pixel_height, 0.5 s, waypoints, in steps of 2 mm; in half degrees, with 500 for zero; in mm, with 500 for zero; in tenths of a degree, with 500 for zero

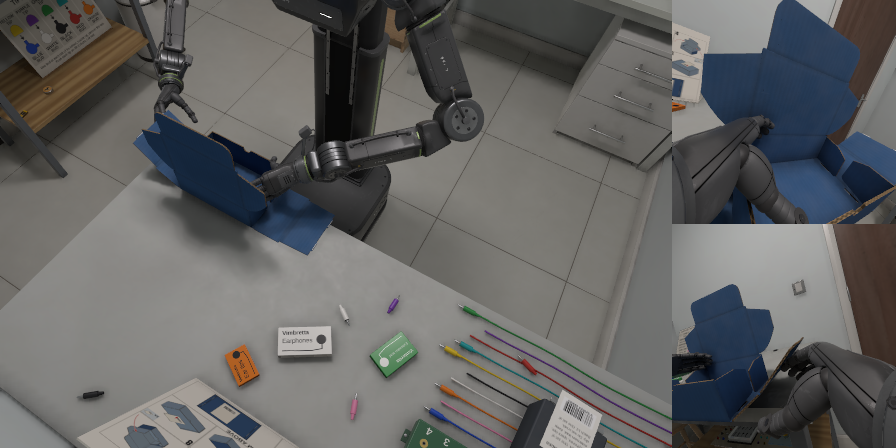R -375 891 814, 59 40 -70, -59 -37 -72, 62, tips 13 1 105, 17 76 106, 3 77 105, -11 78 102, -23 79 90. L -172 860 629, -76 49 42, 55 15 82, 81, tips 13 31 88, 17 -110 90, 3 -111 91, -11 -111 88, -24 -101 74. Base. Camera 1740, 3 86 50, 100 -3 0

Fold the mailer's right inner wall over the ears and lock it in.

R176124435487488547501t500500500i501503499m500500500r500500500l500499500 L251175437500501502500t486497501i500500500m500501500r500500500l495502502 B500500500
